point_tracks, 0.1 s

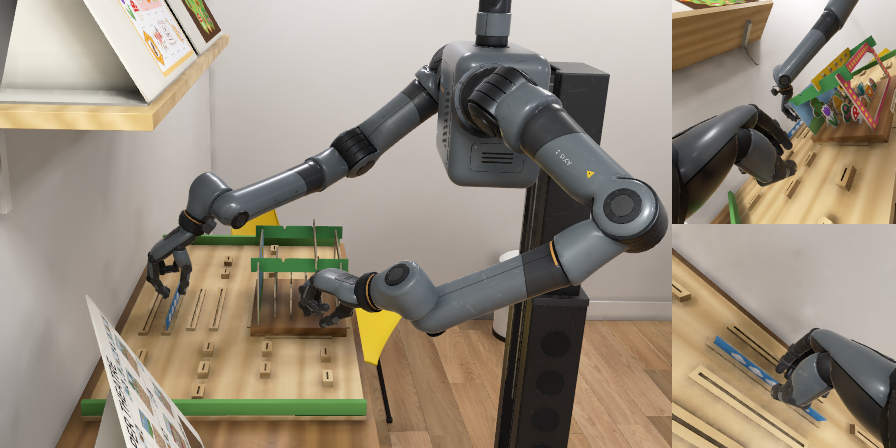R -342 136 1621, 8 94 33, -99 10 -7, 16, tips 17 29 124, 25 62 125, 6 62 125, -12 33 67. L -31 159 1370, -45 69 57, 66 69 -32, 15, tips 17 -29 123, 25 -61 125, 6 -61 125, -12 -33 68. Base. Camera 704, 3 -95 -31
0: (163.2, 234.3, 1.582)
1: (180.5, 287.0, 1.623)
2: (163.0, 288.9, 1.620)
3: (0.017, 0.029, 0.124)
4: (0.025, 0.062, 0.125)
5: (0.006, 0.062, 0.125)
6: (-0.012, 0.033, 0.067)
10: (348.1, 268.4, 1.302)
11: (323.8, 320.1, 1.365)
12: (310.8, 305.6, 1.376)
13: (0.017, -0.029, 0.123)
14: (0.025, -0.061, 0.125)
15: (0.006, -0.061, 0.125)
16: (-0.012, -0.033, 0.068)
base: (0.000, 0.000, 0.000)

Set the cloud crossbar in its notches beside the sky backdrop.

0: (163.4, 239.8, 1.586)
1: (180.7, 292.3, 1.626)
2: (163.1, 294.2, 1.623)
5: (0.006, 0.063, 0.125)
6: (-0.012, 0.033, 0.068)
10: (348.0, 268.4, 1.302)
11: (323.6, 320.1, 1.365)
12: (310.7, 305.7, 1.376)
13: (0.017, -0.030, 0.123)
15: (0.006, -0.062, 0.125)
